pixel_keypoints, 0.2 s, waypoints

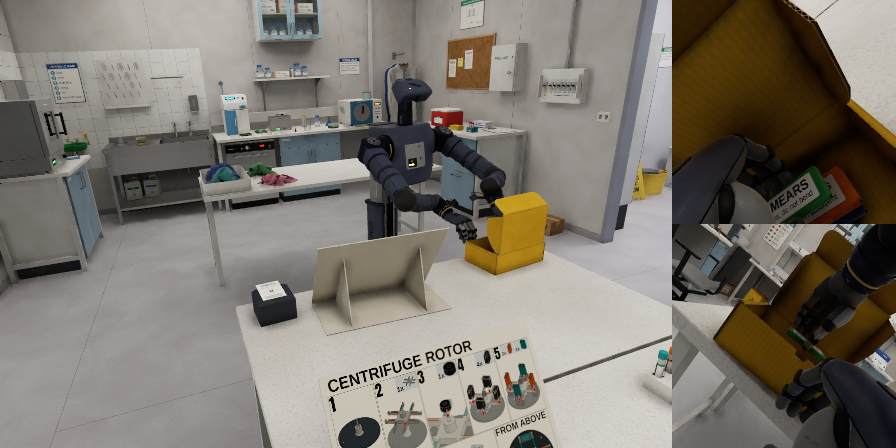R 570 67 1790, 29 96 -3, 50 -18 -85, 35, tips 15 22 124, 21 72 125, 4 72 125, -13 73 122, -27 75 109. L 657 62 1627, 6 95 31, -43 -26 86, 32, tips 15 -25 124, 22 -71 125, 4 -71 125, -13 -71 122, -27 -69 109. Base. Camera 726, -5 -94 -34

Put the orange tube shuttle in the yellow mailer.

R622482500627523497634521503t500500500i500500500m500500500r500500499l500500500 L668487503662528500670532507t500489498i500505499m499504499r500501499l500499500 B500500500
